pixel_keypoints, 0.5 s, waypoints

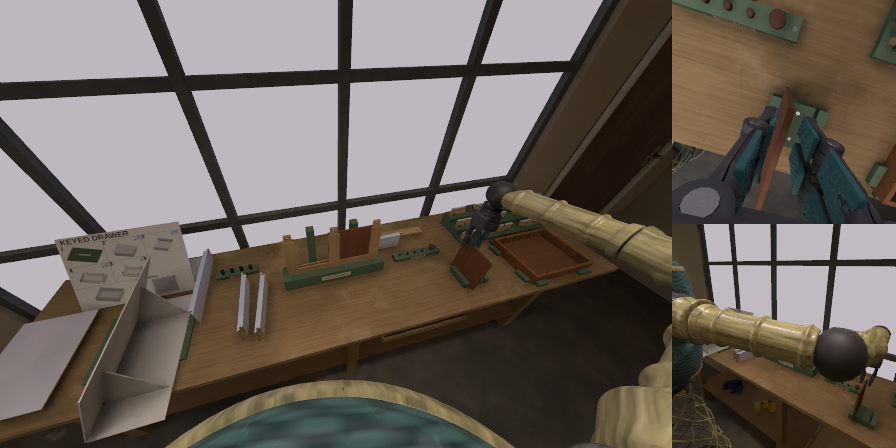R 563 72 925, -3 76 64, 97 -14 22, 24. Base. Head -5 41. Camera 1674, 0 -76 -66

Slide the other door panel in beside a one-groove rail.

R647491499632525502636523496 B500500500 E499500
